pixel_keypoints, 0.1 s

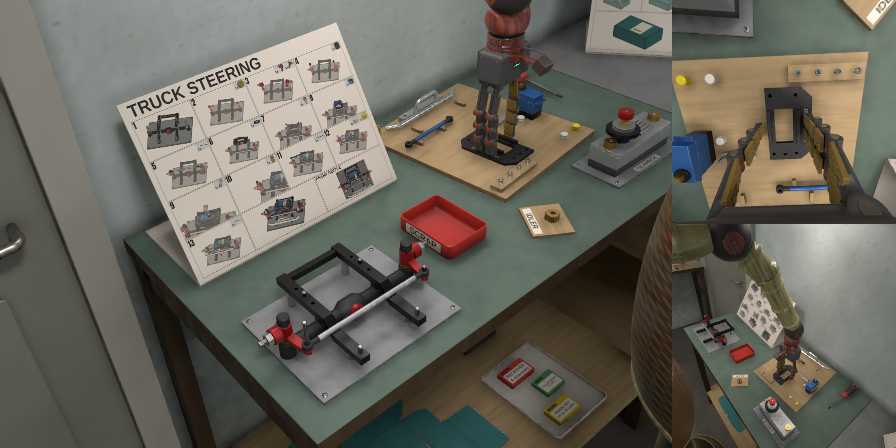R 308 -169 1340, 7 79 60, -71 46 -53, 64. Base. Camera 1621, -7 -79 -61

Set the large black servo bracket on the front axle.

R664279500667359492653373508 B500500500
